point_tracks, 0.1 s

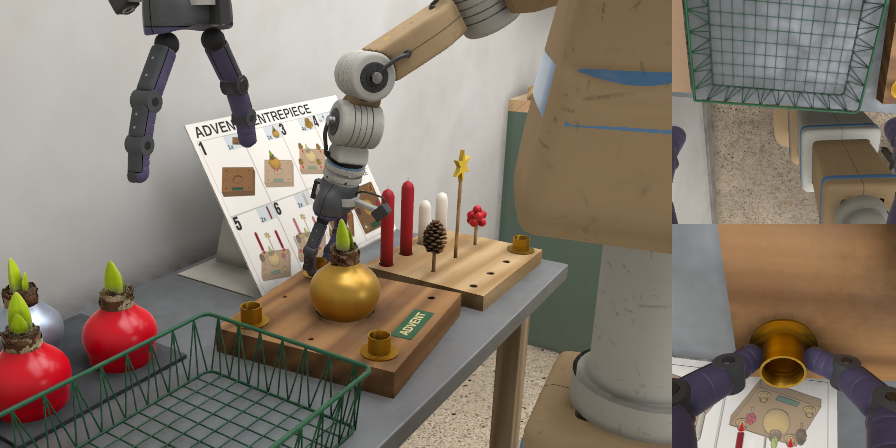R -26 64 1118, -23 88 41, -46 27 -85, 24, tips 0 -21 145, 0 20 146. L -119 -66 610, 0 95 31, 46 -28 84, 126, tips 0 75 146, 0 -74 147. Base. Camera 464, 0 -95 -31
0: (336.1, 195.1, 1.069)
1: (325.0, 258.9, 1.137)
2: (311.7, 267.8, 1.100)
3: (0.000, -0.021, 0.145)
4: (0.000, 0.020, 0.146)
10: (187.4, 0.2, 0.572)
11: (244.9, 131.8, 0.671)
12: (137.9, 163.5, 0.548)
13: (0.000, 0.075, 0.146)
14: (0.000, -0.074, 0.147)
base: (0.000, 0.000, 0.000)

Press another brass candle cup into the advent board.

0: (336.8, 201.9, 1.073)
1: (323.7, 266.7, 1.134)
2: (315.0, 272.7, 1.109)
3: (0.000, -0.010, 0.141)
4: (0.000, 0.003, 0.140)
10: (187.5, 0.4, 0.572)
11: (245.0, 132.0, 0.671)
12: (137.9, 163.7, 0.548)
